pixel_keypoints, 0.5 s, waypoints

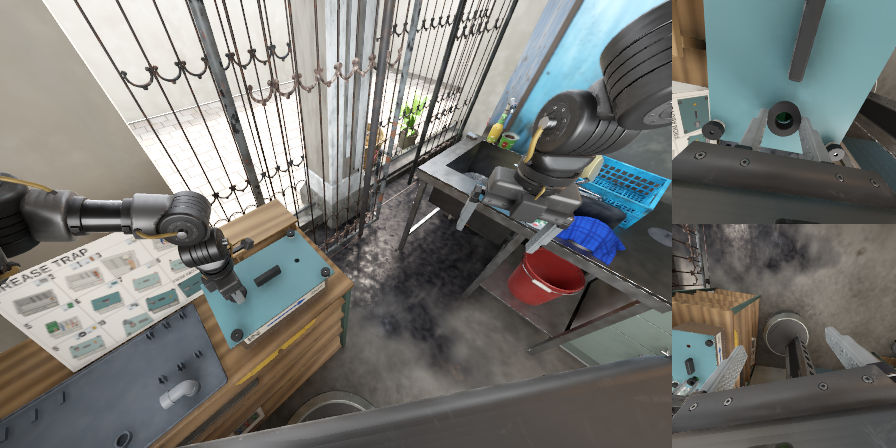R 300 18 436, 0 67 74, 89 34 -30, 110. L -273 187 636, 0 67 75, 64 57 -51, 43. Base. Camera 768, 0 -67 -74

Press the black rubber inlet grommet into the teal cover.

R698436499 L384567504405612507397591500 B500500500
